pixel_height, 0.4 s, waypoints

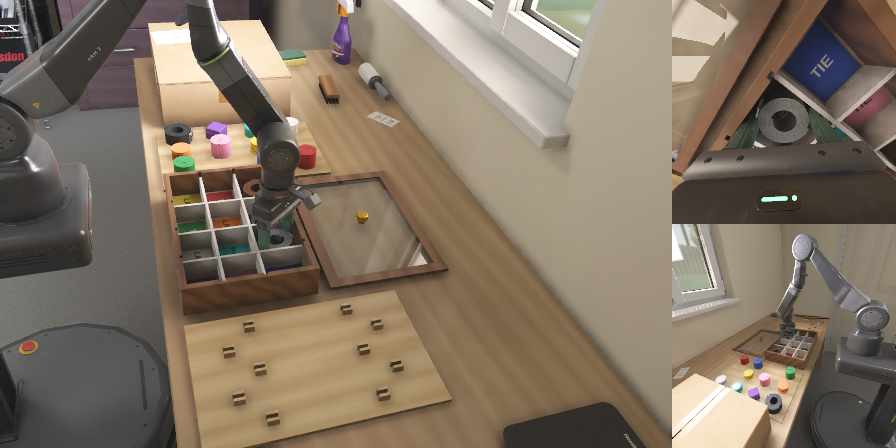R -63 811 960, 0 100 0, -50 0 -87, 70. Base. Camera 853, 5 62 78, 100 -8 0

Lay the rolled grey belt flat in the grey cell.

R275236052500499500515 B500500500
